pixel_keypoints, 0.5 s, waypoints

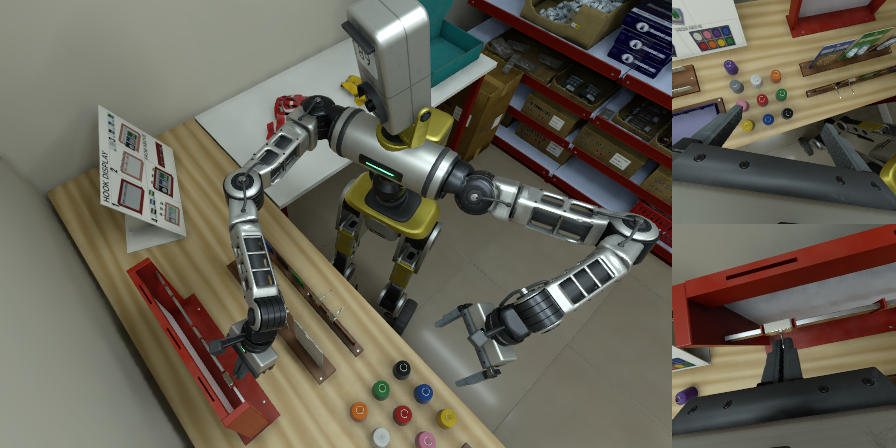R -212 328 872, -38 74 55, -66 -64 40, 3. L 238 262 806, -50 55 67, -21 -83 52, 110. Base. Camera 1147, 1 -54 -84

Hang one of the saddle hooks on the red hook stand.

R420673507410731502399708512 B500500500
